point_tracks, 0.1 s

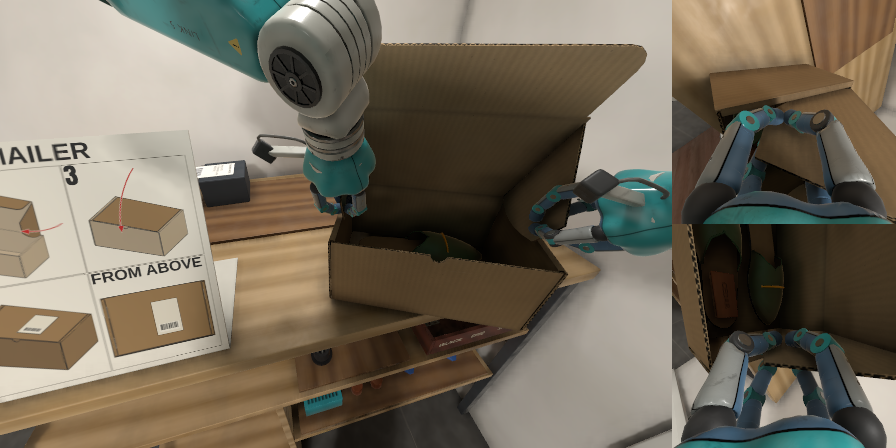R 277 -1 328, -22 12 97, 80 -54 25, 8, tips 0 -12 123, 11 0 123, 0 9 123, -8 0 122. L 13 -31 370, 11 44 89, -59 -69 41, 3, tips 0 8 123, 9 0 123, 0 -8 122, -8 0 123. Base. Head 24 36. Camera 1153, 0 -81 -59
0: (689.6, 204.8, 0.212)
1: (537.9, 227.9, 0.325)
2: (550.3, 216.5, 0.332)
3: (0.000, -0.012, 0.123)
4: (0.011, 0.000, 0.123)
5: (0.000, 0.009, 0.123)
6: (-0.008, 0.000, 0.122)
10: (334.9, 143.6, 0.263)
11: (339.0, 197.0, 0.374)
12: (348.4, 207.2, 0.365)
13: (0.000, 0.008, 0.123)
14: (0.009, 0.000, 0.123)
15: (0.000, -0.008, 0.122)
16: (-0.008, 0.000, 0.123)
base: (0.000, 0.000, 0.000)
head: (0.418, 0.628)

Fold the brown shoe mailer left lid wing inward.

0: (688.5, 207.1, 0.214)
1: (537.5, 227.3, 0.327)
2: (546.0, 219.2, 0.332)
3: (0.000, -0.006, 0.120)
4: (0.000, 0.003, 0.118)
5: (-0.001, -0.001, 0.118)
6: (0.000, 0.003, 0.118)
10: (335.4, 143.0, 0.264)
11: (339.9, 197.3, 0.375)
12: (348.0, 206.1, 0.366)
13: (0.000, 0.001, 0.119)
14: (-0.002, 0.002, 0.117)
15: (0.000, -0.002, 0.119)
16: (0.003, 0.002, 0.117)
base: (0.000, 0.000, -0.001)
